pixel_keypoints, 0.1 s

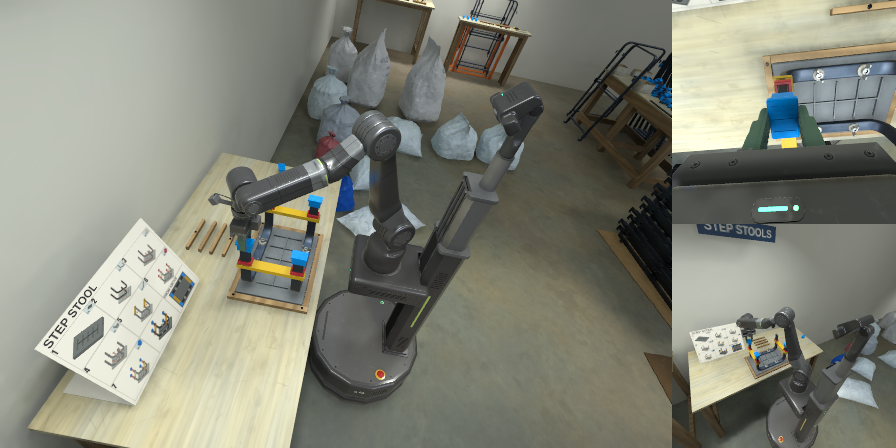R -278 57 1046, -16 71 68, 13 -67 73, 33. Base. Camera 1047, 16 -71 -68

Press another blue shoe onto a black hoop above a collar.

R408487507408533518410526496 B500500500
